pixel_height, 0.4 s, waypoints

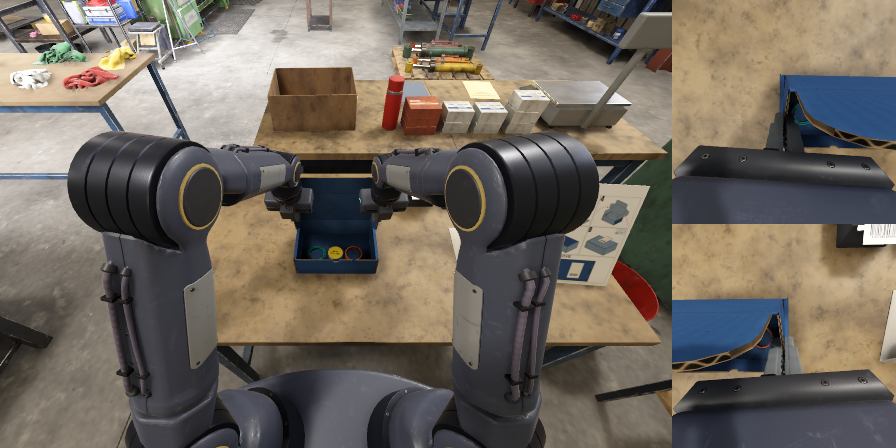R 114 561 493, 0 96 27, 100 -2 7, 2. L -113 561 495, 0 96 27, 100 2 -7, 2. Base. Head 0 50. Camera 737, 0 77 64, 100 0 0

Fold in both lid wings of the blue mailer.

R374229149533512504498 L297229148533488496498 B500501500
